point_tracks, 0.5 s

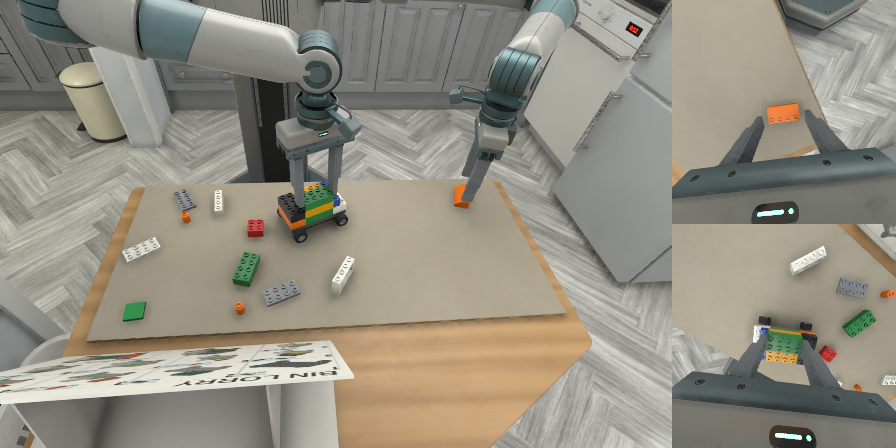R -39 -60 717, -4 67 74, -87 34 -36, 62. L 302 -92 829, -5 67 74, 24 -71 66, 76. Base. Camera 594, 5 -67 -74
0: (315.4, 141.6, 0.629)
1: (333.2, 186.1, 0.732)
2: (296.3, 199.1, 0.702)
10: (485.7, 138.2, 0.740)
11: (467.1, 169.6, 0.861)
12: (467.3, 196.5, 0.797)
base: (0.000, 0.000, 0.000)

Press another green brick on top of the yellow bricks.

0: (314.8, 142.7, 0.629)
1: (330.2, 187.8, 0.731)
2: (297.8, 199.1, 0.704)
10: (485.8, 139.2, 0.740)
11: (467.1, 170.4, 0.861)
12: (467.2, 197.4, 0.797)
